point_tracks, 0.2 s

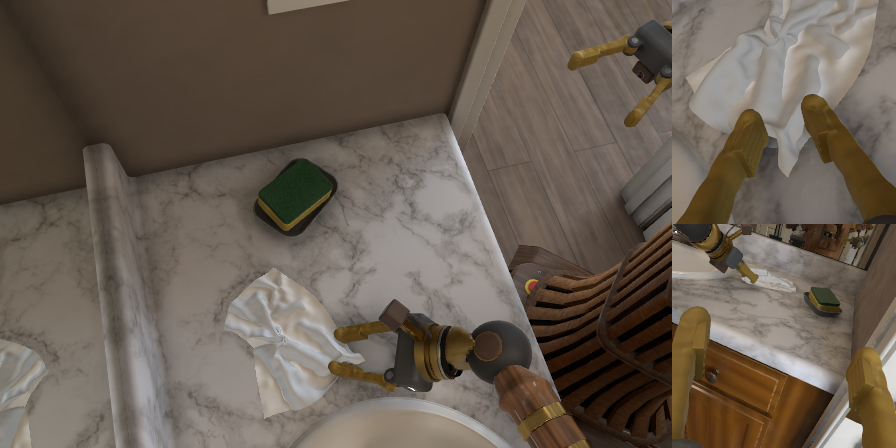R 376 -190 872, -84 52 -18, -55 -76 34, 100. L 12 169 823, -82 11 56, 16 -89 42, 28. Camera 841, 3 -42 -91
0: (668.1, 46.6, 0.893)
1: (635.2, 117.0, 0.851)
2: (575.3, 57.8, 0.892)
10: (426.6, 351.4, 0.756)
11: (346.9, 333.5, 0.833)
12: (341.2, 368.9, 0.813)

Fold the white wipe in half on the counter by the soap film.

0: (668.2, 46.5, 0.893)
1: (635.2, 116.9, 0.851)
2: (575.3, 57.8, 0.892)
10: (428.6, 349.4, 0.749)
11: (348.0, 331.5, 0.826)
12: (342.3, 367.2, 0.806)
